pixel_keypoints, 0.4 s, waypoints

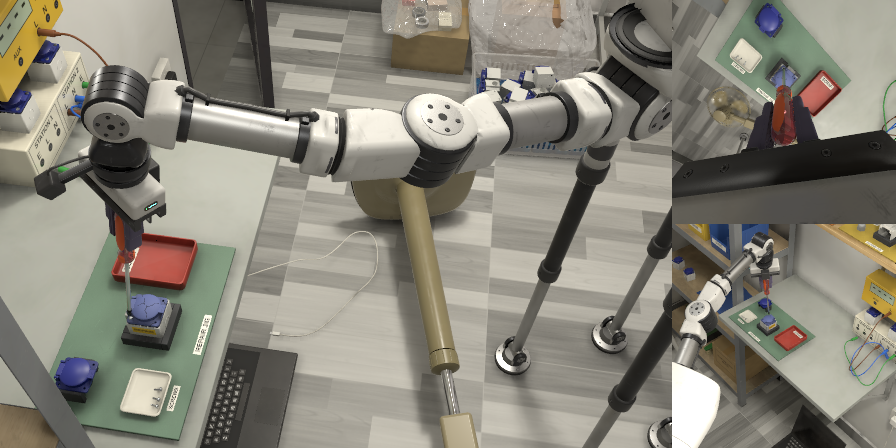R -272 12 1009, -16 63 76, -71 -61 35, 22. Base. Camera 1066, 0 -61 -79

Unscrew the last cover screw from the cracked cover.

R286419503295520507286506499 B500500500
